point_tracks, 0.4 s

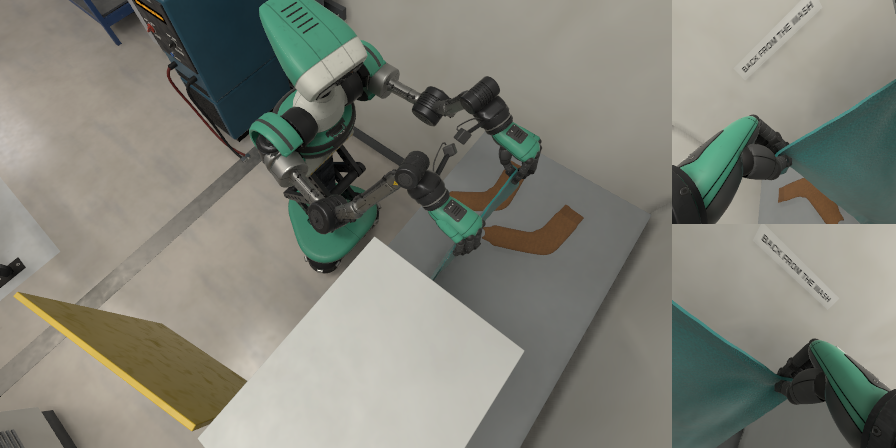R 292 39 730, 31 58 76, 68 42 -60, 0, tips 15 41 125, 21 51 126, 4 49 126, -12 48 122, -27 49 110. L 436 -115 791, 31 57 76, -69 -42 59, 0, tips 14 -44 124, 22 -52 126, 3 -50 127, -12 -47 122, -28 -49 110. Base. Camera 1993, -5 -40 -91
0: (464.2, 207.4, 0.640)
1: (460.4, 238.1, 0.736)
2: (468.6, 242.1, 0.724)
3: (0.015, 0.041, 0.125)
4: (0.021, 0.051, 0.126)
5: (0.004, 0.049, 0.126)
6: (-0.012, 0.048, 0.122)
7: (-0.027, 0.049, 0.110)
10: (519.7, 138.0, 0.699)
11: (509.3, 174.6, 0.797)
12: (517.6, 177.3, 0.785)
13: (0.014, -0.044, 0.124)
14: (0.022, -0.052, 0.126)
15: (0.003, -0.050, 0.127)
16: (-0.012, -0.047, 0.122)
17: (-0.028, -0.049, 0.110)
base: (0.000, 0.000, 0.000)

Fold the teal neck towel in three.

0: (464.1, 207.4, 0.640)
1: (460.2, 238.1, 0.736)
2: (468.6, 242.2, 0.724)
3: (0.022, 0.085, 0.097)
4: (0.018, 0.024, 0.112)
5: (0.006, 0.034, 0.118)
6: (-0.012, 0.047, 0.122)
10: (519.8, 137.8, 0.699)
11: (509.3, 174.4, 0.797)
12: (517.6, 177.1, 0.785)
13: (0.021, -0.085, 0.097)
14: (0.018, -0.026, 0.112)
15: (0.006, -0.034, 0.117)
16: (-0.012, -0.048, 0.122)
